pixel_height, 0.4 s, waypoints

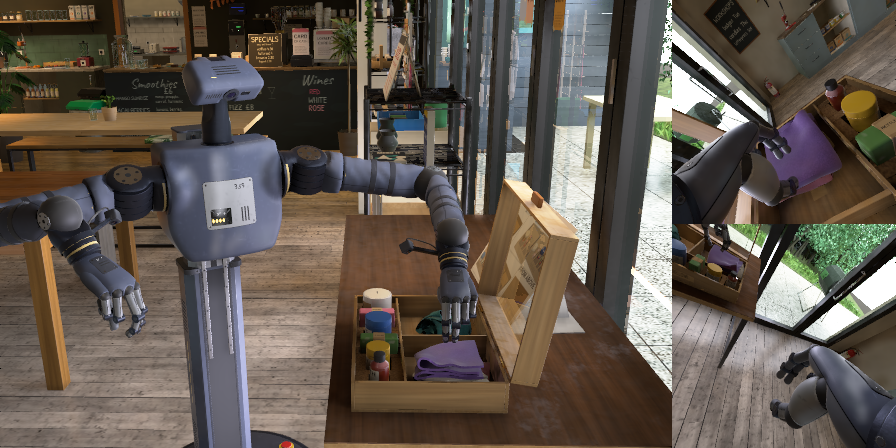R -387 519 1080, 1 100 0, 88 -1 -48, 30, tips 15 24 124, 24 69 125, 6 69 125, -10 40 66, -21 39 60. L 227 641 1276, -1 98 -17, 5 17 98, 34, tips 15 -22 124, 24 -71 125, 6 -71 125, -10 -40 66, -22 -39 59. Base. Camera 743, 0 30 95, 100 2 0

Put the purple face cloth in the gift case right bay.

R123325224t500500500i500500500m500499501r500500500l500500500 L434293184510451502501t500500500i500500500m500500500r500500500l500500500 B500500500
